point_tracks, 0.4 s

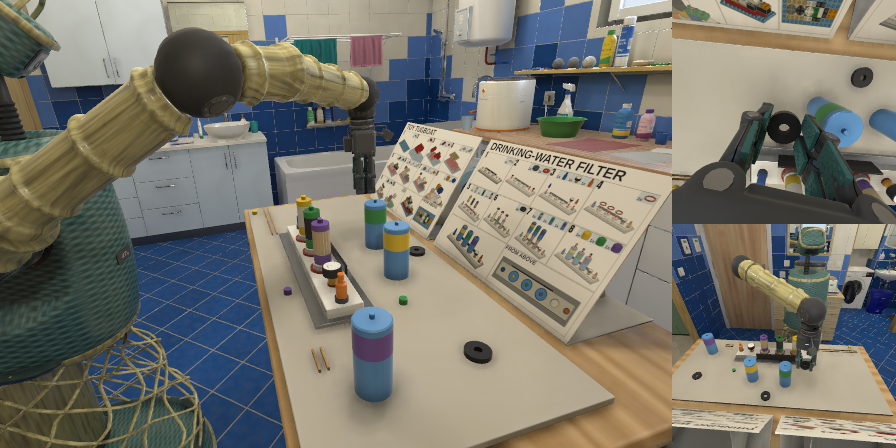R 76 -106 995, 6 93 37, 9 37 -93, 39. Base. Camera 431, -5 -93 -37
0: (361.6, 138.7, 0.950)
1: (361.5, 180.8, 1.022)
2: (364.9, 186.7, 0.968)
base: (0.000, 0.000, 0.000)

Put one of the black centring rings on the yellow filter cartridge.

0: (326.7, 129.2, 0.888)
1: (328.9, 175.0, 0.959)
2: (330.5, 180.6, 0.907)
